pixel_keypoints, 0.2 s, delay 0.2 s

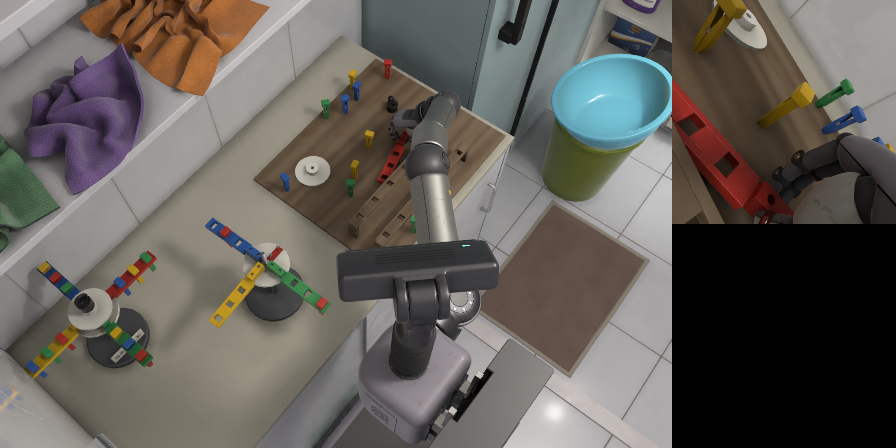R 174 -223 1779, 4 47 88, -91 -35 22, 10, tips 13 26 104, 19 49 105, 6 49 105, -8 36 47. Base. Camera 2282, -4 -47 -88

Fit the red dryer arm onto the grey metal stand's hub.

R568302446565346453559338452t503524489i499487495m499488494r500500500 B500500500
